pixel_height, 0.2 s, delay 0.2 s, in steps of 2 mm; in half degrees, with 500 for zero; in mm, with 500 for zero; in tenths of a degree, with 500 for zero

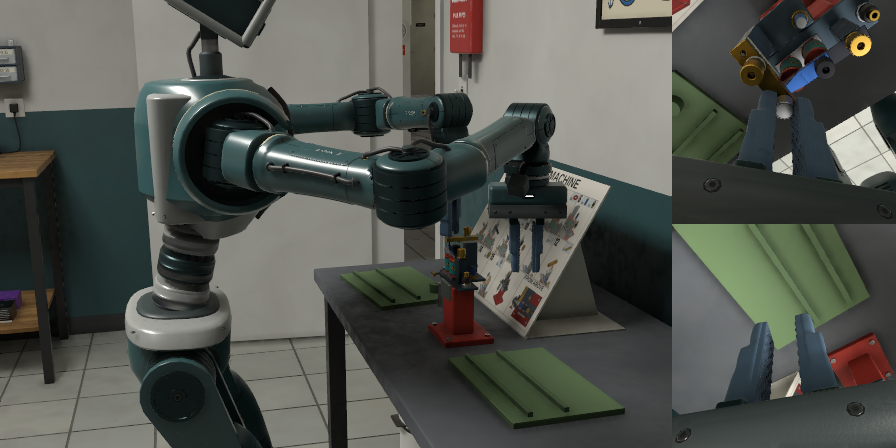R 276 340 1225, 0 100 -1, -99 0 14, 18. L 194 340 1472, 0 100 0, -64 0 -77, 13. Base. Camera 1379, -1 22 98, 100 3 0

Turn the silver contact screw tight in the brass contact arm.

R525262519 L449227520500431500514
